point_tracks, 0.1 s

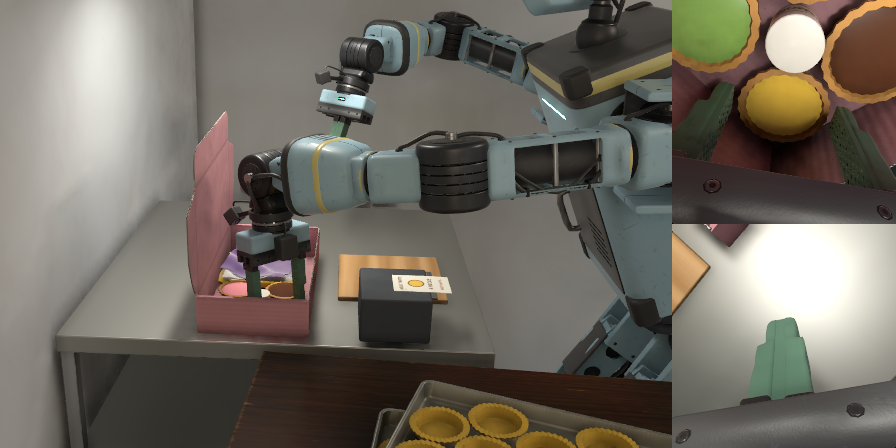R -6 -148 1565, -29 96 0, -80 -24 55, 0. L -93 123 1228, 6 97 25, 77 -20 60, 72. Base. Camera 580, 3 -94 -35
0: (348.7, 95.1, 1.565)
1: (335.9, 151.8, 1.560)
2: (328.1, 150.0, 1.571)
10: (271.5, 227.2, 1.198)
11: (300.3, 291.6, 1.255)
12: (253.6, 306.6, 1.200)
base: (0.000, 0.000, 0.000)

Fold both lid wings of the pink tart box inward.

10: (271.0, 220.6, 1.195)
11: (299.9, 285.5, 1.252)
12: (253.1, 300.2, 1.197)
